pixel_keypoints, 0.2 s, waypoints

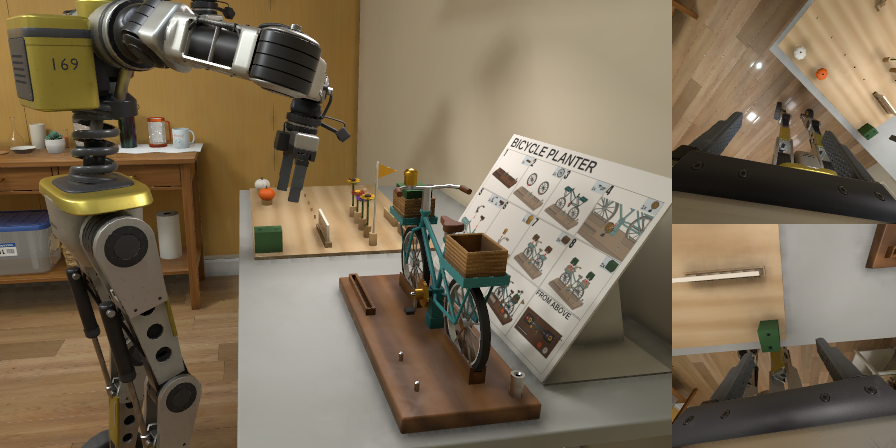R -96 -69 1070, -23 95 23, 32 30 -90, 86. L -341 -425 1406, -1 95 30, 65 24 -72, 110. Base. Camera 404, 1 -95 -30

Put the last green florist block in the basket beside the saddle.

R456368518441443521445463520 B500500500
